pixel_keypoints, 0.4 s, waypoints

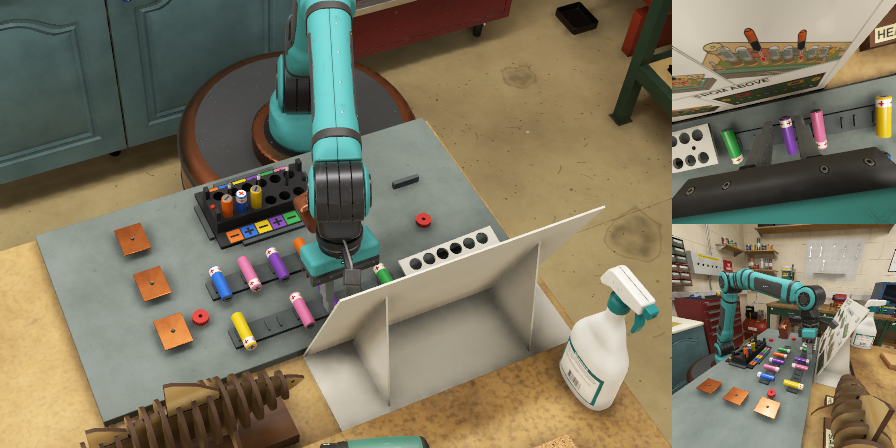R 7 117 1644, 1 73 68, -90 30 -31, 29. Base. Camera 1411, 5 -64 -77

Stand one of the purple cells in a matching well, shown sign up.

R502549516514622515490635516 B500500500
